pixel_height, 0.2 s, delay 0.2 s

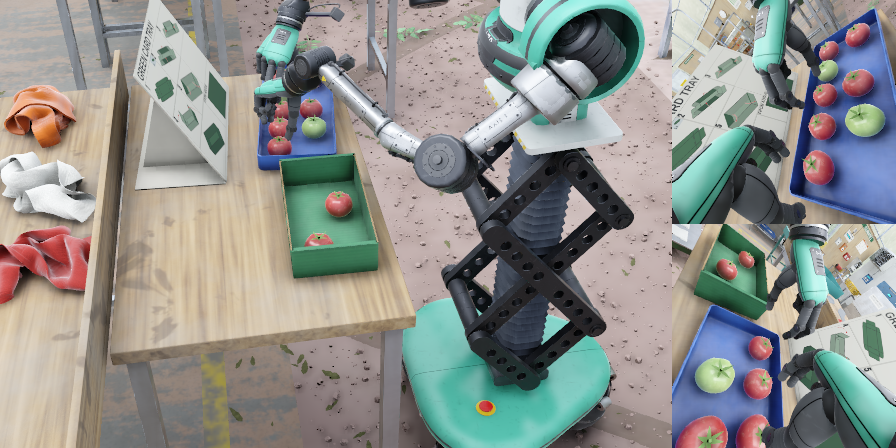R -141 903 1658, -11 99 -2, -37 -6 -93, 58, tips 15 10 124, 24 83 125, 6 83 125, -10 40 66, -21 39 60. L -140 902 1502, -16 99 -3, 63 8 -77, 59, tips 15 -10 125, 23 -83 126, 6 -84 125, -10 -40 66, -22 -39 59. Base. Camera 1003, -1 61 79, 100 2 0

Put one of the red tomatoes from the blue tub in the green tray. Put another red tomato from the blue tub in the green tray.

R276085093501498499501t500500500i500500500m500500500r500500499l501500499 L274121093500502501501t500500500i500500500m500500500r500500499l500500500 B500500500
